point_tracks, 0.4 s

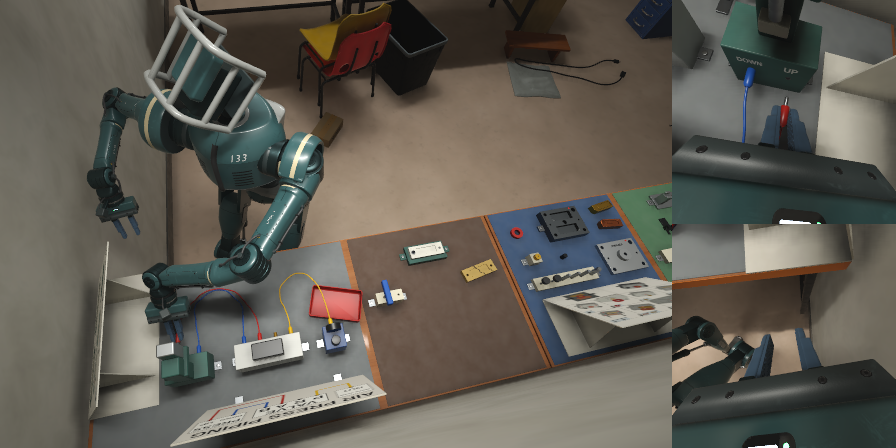R -700 30 1250, 12 82 56, -94 28 -21, 32. L -480 338 1106, 9 92 38, -98 16 -14, 11. Base. Camera 1223, 5 -46 -89
0: (113.7, 201.7, 1.183)
1: (137.7, 229.6, 1.255)
2: (121.8, 233.9, 1.244)
10: (165.2, 301.7, 1.060)
11: (170.5, 336.1, 1.103)
12: (181.4, 334.0, 1.108)
base: (0.000, 0.000, 0.000)

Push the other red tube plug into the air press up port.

0: (113.7, 201.7, 1.183)
1: (137.8, 229.6, 1.255)
2: (121.8, 233.9, 1.244)
10: (166.3, 307.1, 1.060)
11: (173.7, 341.0, 1.104)
12: (180.6, 339.6, 1.107)
